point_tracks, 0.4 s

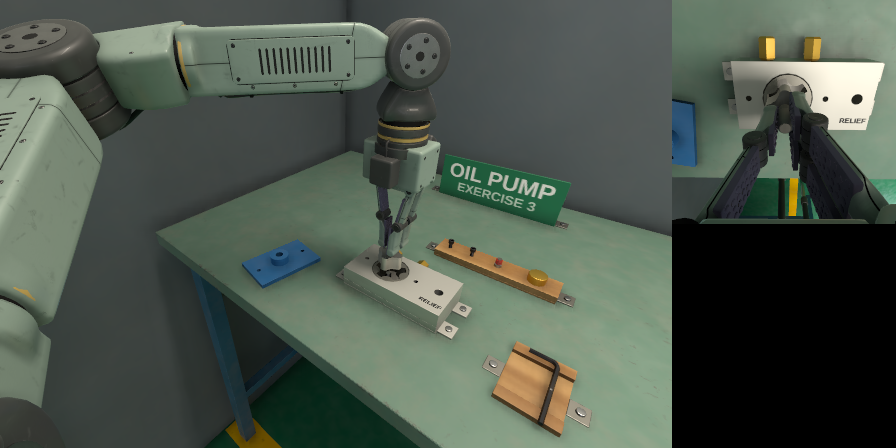R 83 20 497, 0 85 52, 77 34 -55, 9. Camera 373, -1 -85 -52
0: (398.8, 160.0, 0.435)
1: (382.4, 232.9, 0.505)
2: (399.2, 239.9, 0.489)

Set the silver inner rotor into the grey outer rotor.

0: (398.0, 162.9, 0.437)
1: (384.6, 236.1, 0.505)
2: (396.0, 240.9, 0.494)
